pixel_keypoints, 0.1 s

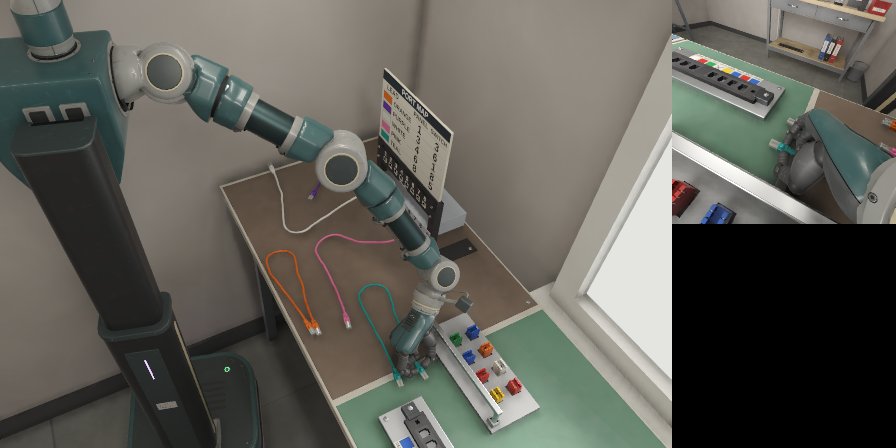R 181 317 1196, 26 88 40, -85 40 -34, 2, tips 18 35 106, 18 59 107, 6 45 63, -10 42 56, -22 41 51. Base. Camera 1908, 0 -68 -73

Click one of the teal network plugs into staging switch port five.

R567645494583711492577715494t502514492i504485490m500500500r499501499l500501499 B500500500
